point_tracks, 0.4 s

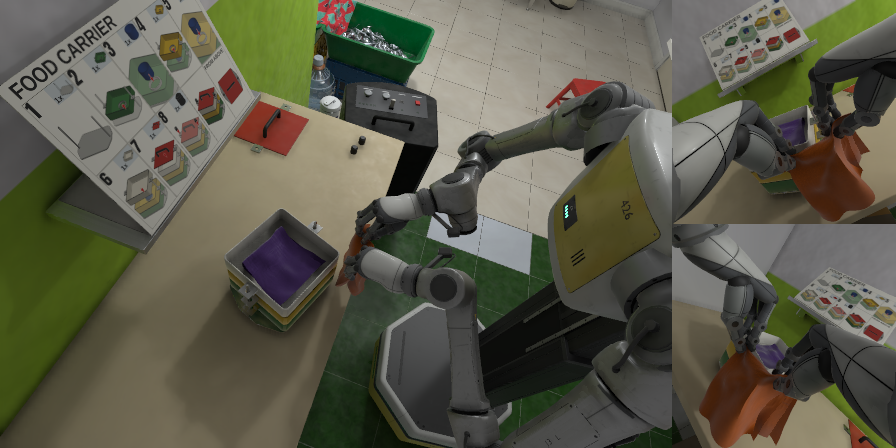R 74 31 946, -57 55 62, -80 -19 -56, 0, tips 17 41 134, 26 56 136, 6 60 135, -11 60 131. L 49 99 898, -40 23 89, 82 52 23, 0, tips 16 -37 135, 25 -52 135, 6 -54 136, -11 -52 131. Base. Camera 1817, 14 -54 -83
0: (398.8, 207.4, 0.872)
1: (368.9, 236.6, 0.952)
2: (362.5, 235.1, 0.941)
3: (0.017, 0.041, 0.134)
4: (0.026, 0.056, 0.136)
5: (0.006, 0.060, 0.135)
6: (-0.011, 0.060, 0.131)
10: (383.0, 258.1, 0.792)
11: (359.8, 268.3, 0.901)
12: (352.8, 263.9, 0.896)
13: (0.016, -0.037, 0.135)
14: (0.025, -0.052, 0.135)
15: (0.006, -0.054, 0.136)
16: (-0.011, -0.052, 0.131)
base: (0.000, 0.000, 0.000)

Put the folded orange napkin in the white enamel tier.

0: (412.7, 235.2, 0.799)
1: (373.5, 259.8, 0.876)
2: (367.2, 256.5, 0.866)
3: (0.019, 0.059, 0.128)
4: (0.023, 0.044, 0.131)
5: (0.006, 0.056, 0.133)
6: (-0.011, 0.060, 0.130)
10: (380.3, 287.3, 0.717)
11: (354.4, 292.4, 0.827)
12: (347.5, 286.0, 0.823)
13: (0.018, -0.058, 0.128)
14: (0.022, -0.042, 0.131)
15: (0.005, -0.047, 0.133)
